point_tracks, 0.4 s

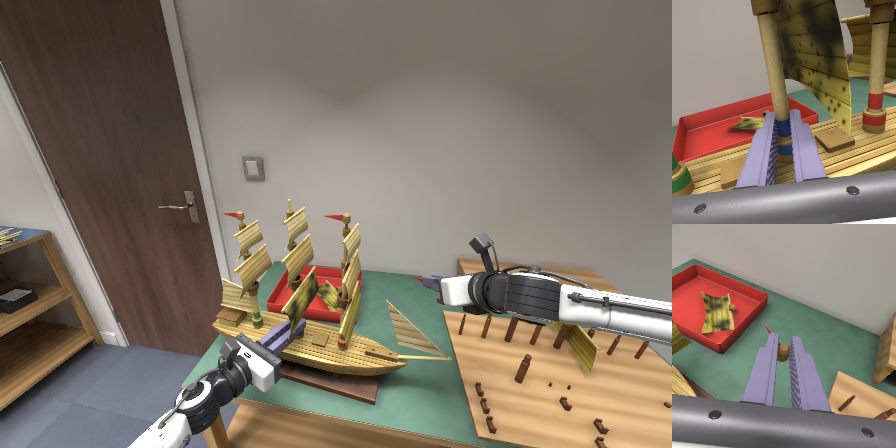R 230 137 611, -18 13 97, 98 -8 20, 14. L -98 252 648, 56 -26 79, 83 22 -51, 15. Base. Camera 624, 0 -92 -40
0: (464.6, 285.6, 0.494)
1: (424.2, 280.9, 0.608)
2: (436.9, 279.1, 0.615)
10: (259.4, 353.1, 0.553)
11: (301.8, 324.9, 0.639)
12: (291.6, 319.2, 0.657)
base: (0.000, 0.000, 0.000)

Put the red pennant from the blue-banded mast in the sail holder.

0: (486.9, 327.1, 0.505)
1: (450.1, 313.5, 0.622)
2: (457.9, 312.9, 0.624)
10: (259.2, 353.3, 0.553)
11: (299.4, 323.9, 0.643)
12: (293.5, 320.6, 0.653)
